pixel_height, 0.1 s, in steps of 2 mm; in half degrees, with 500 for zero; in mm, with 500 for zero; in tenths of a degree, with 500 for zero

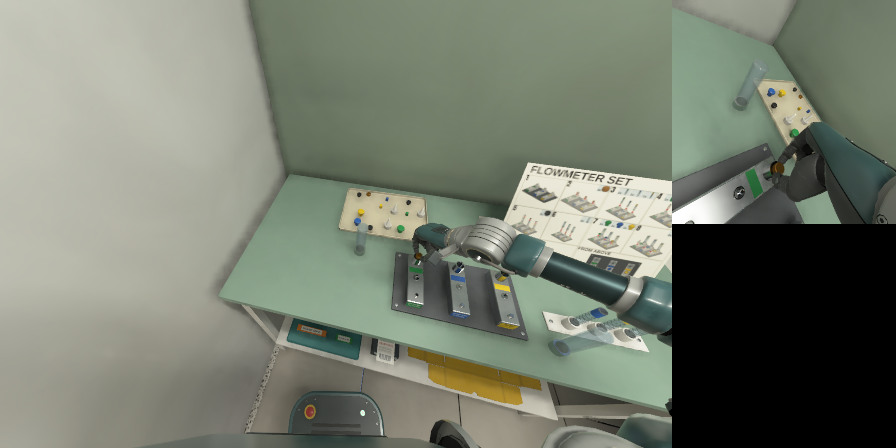R 237 544 344, 0 100 2, -37 -2 93, 5, tips 15 32 124, 16 60 125, 6 44 64, -10 42 58, -22 41 52. Base. Camera 1477, 0 77 64, 100 0 0

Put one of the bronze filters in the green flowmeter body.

R419253466500500500495t501508498i501493498m500500500r500500500l501499500 B500500500
